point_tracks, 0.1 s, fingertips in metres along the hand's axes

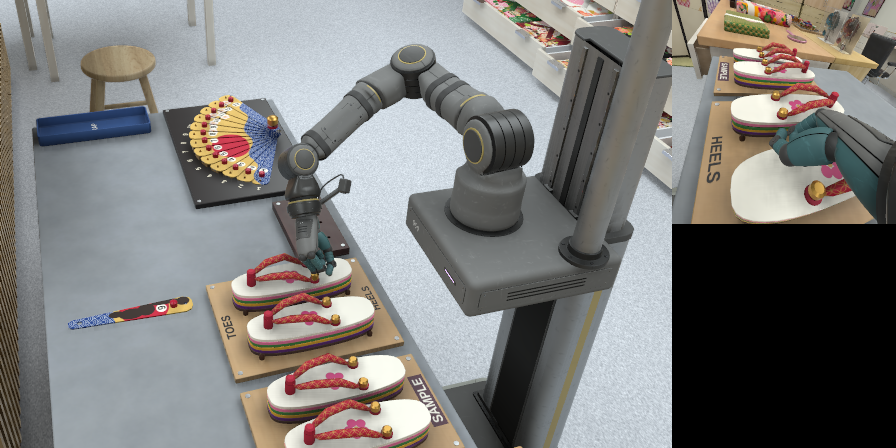R -16 93 1442, 43 78 46, -34 61 -71, 0, tips 29 54 85, 17 35 54, 4 33 52. Base. Camera 984, 5 -80 -60
0: (297.7, 223.2, 1.387)
1: (328.6, 269.2, 1.449)
2: (324.9, 276.2, 1.435)
3 thumb: (0.029, 0.054, 0.085)
4 index: (0.017, 0.035, 0.054)
5 middle: (0.004, 0.033, 0.052)
base: (0.000, 0.000, 0.000)

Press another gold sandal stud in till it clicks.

0: (298.3, 227.8, 1.394)
1: (329.4, 273.1, 1.456)
2: (325.6, 280.2, 1.442)
3 thumb: (0.028, 0.055, 0.085)
5 middle: (0.004, 0.034, 0.054)
